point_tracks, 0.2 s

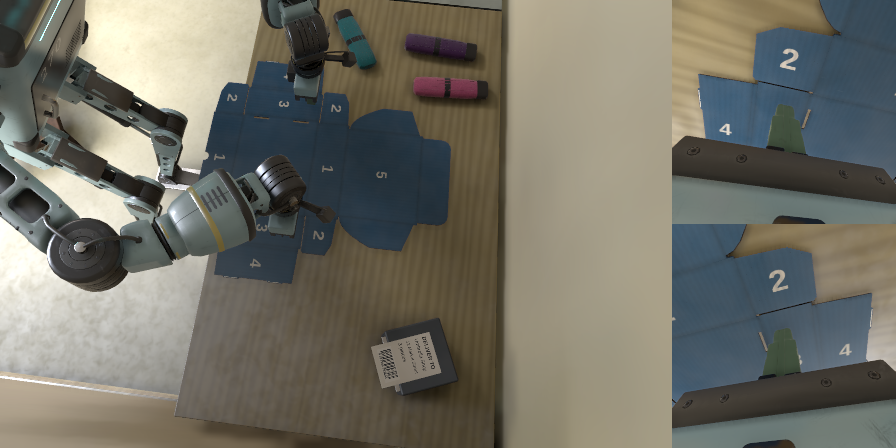R -96 -3 993, 0 32 95, -14 94 -32, 0. L -57 -290 1088, 0 30 95, -13 94 -30, 0. Base. Camera 986, 0 -31 -95
0: (283.9, 200.8, 0.880)
1: (290.3, 217.4, 0.996)
2: (288.8, 226.3, 0.990)
10: (307.7, 65.2, 0.974)
11: (309.8, 101.3, 1.085)
12: (311.1, 93.8, 1.091)
base: (0.000, 0.000, 0.000)

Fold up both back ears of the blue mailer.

0: (292.4, 221.2, 0.861)
1: (298.0, 235.8, 0.978)
2: (296.5, 244.9, 0.971)
10: (321.3, 51.3, 0.978)
11: (322.1, 88.6, 1.089)
12: (323.3, 81.3, 1.095)
